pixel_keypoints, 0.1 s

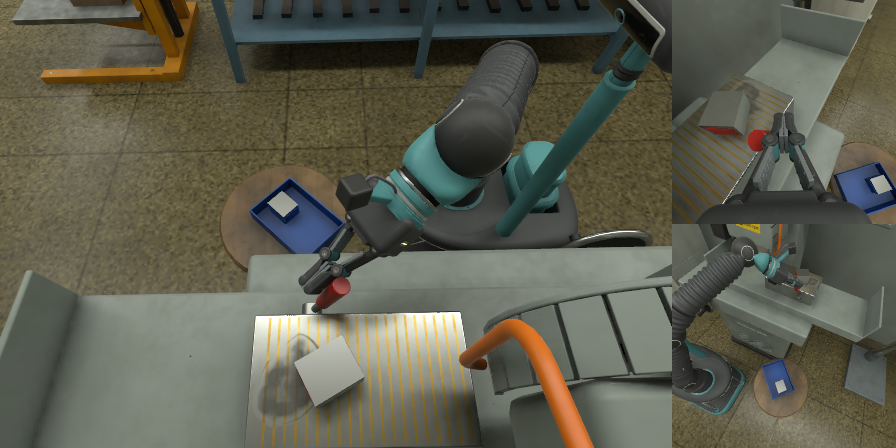R -24 67 458, -71 66 25, -54 -73 41, 0. Camera 1485, -2 -48 -88

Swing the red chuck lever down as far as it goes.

R579490509507601510498581509
